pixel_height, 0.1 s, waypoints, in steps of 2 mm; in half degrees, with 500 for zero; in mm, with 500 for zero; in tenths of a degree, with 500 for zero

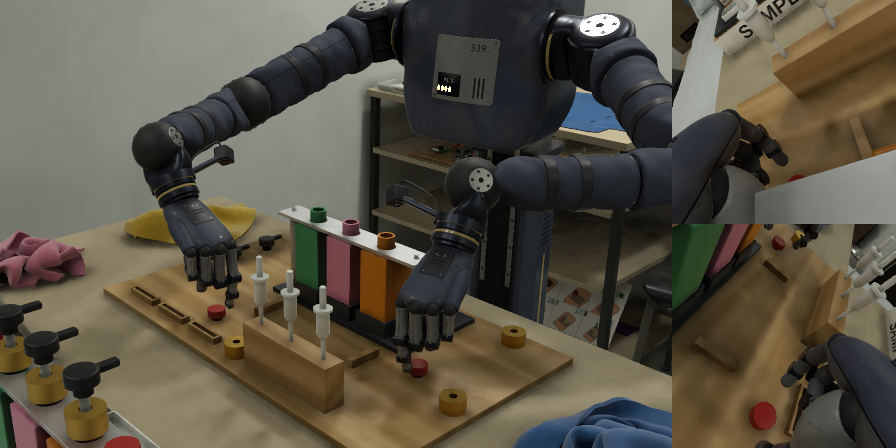R -173 517 1106, 0 100 0, 67 0 -74, 35, tips 15 12 125, 15 81 125, 6 44 74, -10 40 66, -22 39 59. L 105 527 949, 0 100 0, 55 0 84, 30, tips 15 -15 124, 15 -77 125, 6 -44 74, -10 -40 66, -22 -39 60. Base. Camera 1371, 0 35 94, 100 0 0

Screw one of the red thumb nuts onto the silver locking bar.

R214291427500500500501t500500500i500501500m500500500r500501499l501500500 L417363413500500500491t500494500i500508500m500500500r500500500l500500500
